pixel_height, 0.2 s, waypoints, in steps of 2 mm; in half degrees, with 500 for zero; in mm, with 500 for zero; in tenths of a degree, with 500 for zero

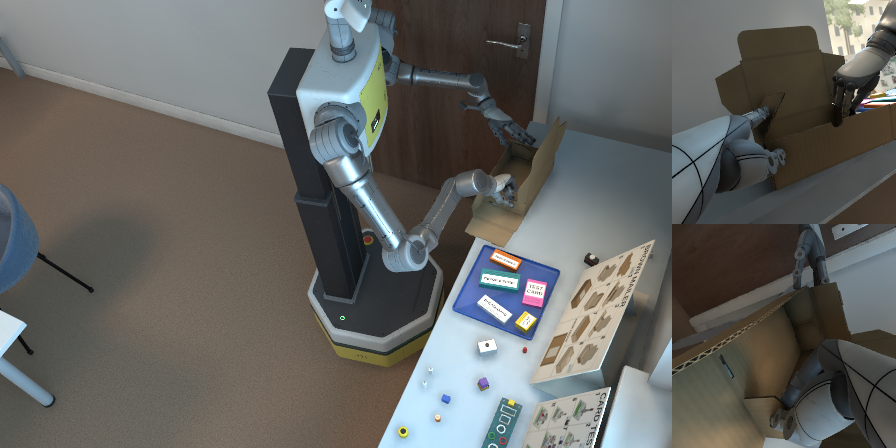R 310 1758 1351, 47 84 -26, 49 -1 87, 0, tips 17 43 133, 18 55 135, 7 49 68, -11 47 60. L 315 1780 1612, 1 80 -60, -68 44 58, 62, tips 26 -87 117, 36 -162 95, 6 -170 105, -25 -159 103. Base. Camera 2587, -12 79 60, 99 15 0

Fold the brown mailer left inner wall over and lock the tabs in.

R512205408501499502500t506539477i509461474m500499500r500499500 L502146405530512488487t500498499i506501497m500500499r500498499 B500500500
